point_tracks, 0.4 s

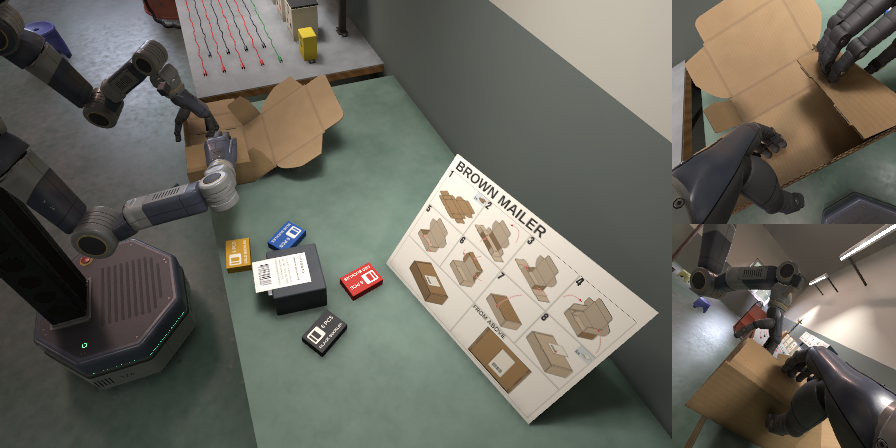R -295 -165 1126, -4 5 100, -22 -97 4, 64, tips 14 8 125, 21 88 125, 4 87 125, -12 86 122, -27 88 109. L -403 -244 1240, -22 80 56, -92 2 -40, 70, tips 15 -4 125, 21 -89 126, 4 -90 125, -12 -86 122, -28 -88 109. Base. Camera 838, 0 -64 -77
0: (209.8, 149.1, 1.006)
1: (224.8, 174.9, 1.125)
2: (217.9, 143.5, 1.128)
3: (0.014, 0.008, 0.125)
4: (0.021, 0.088, 0.125)
5: (0.004, 0.087, 0.125)
6: (-0.012, 0.086, 0.122)
7: (-0.027, 0.088, 0.109)
10: (195.6, 96.9, 1.173)
11: (176.9, 136.4, 1.222)
12: (210.1, 138.2, 1.258)
13: (0.015, -0.004, 0.125)
14: (0.021, -0.089, 0.126)
15: (0.004, -0.090, 0.125)
16: (-0.012, -0.086, 0.122)
17: (-0.028, -0.088, 0.109)
base: (0.000, 0.000, 0.000)

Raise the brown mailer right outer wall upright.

0: (209.7, 149.1, 1.006)
1: (224.6, 174.9, 1.124)
2: (217.8, 143.9, 1.128)
3: (0.015, 0.008, 0.125)
4: (0.021, 0.085, 0.126)
5: (0.004, 0.086, 0.125)
6: (-0.012, 0.087, 0.122)
7: (-0.027, 0.089, 0.109)
10: (189.1, 82.0, 1.142)
11: (170.3, 119.9, 1.207)
12: (207.0, 125.6, 1.227)
13: (0.015, -0.001, 0.125)
14: (0.021, -0.094, 0.126)
15: (0.004, -0.092, 0.126)
16: (-0.013, -0.093, 0.122)
17: (-0.028, -0.094, 0.107)
